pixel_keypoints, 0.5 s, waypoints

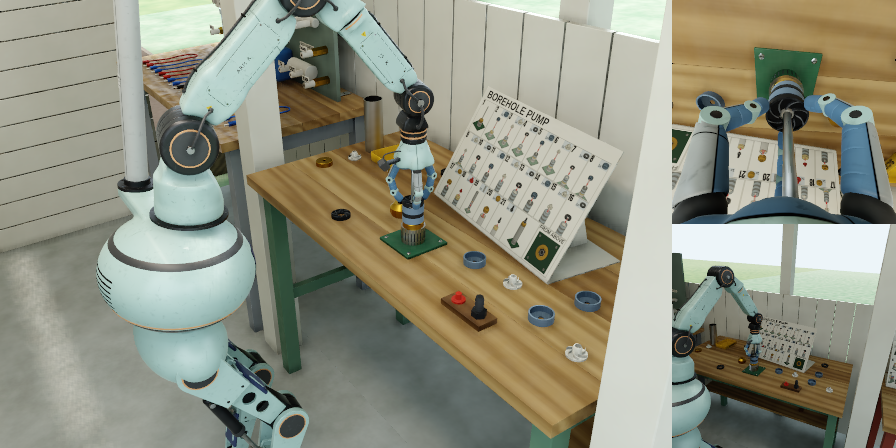R 185 -61 1643, 6 87 49, -10 -48 87, 47, tips 0 -28 146, 29 18 146, -28 17 147. Base. Camera 880, -6 -87 -49

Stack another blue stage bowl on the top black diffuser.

R576351479581437471572410489t500480500i512506500m488506500 B500500500
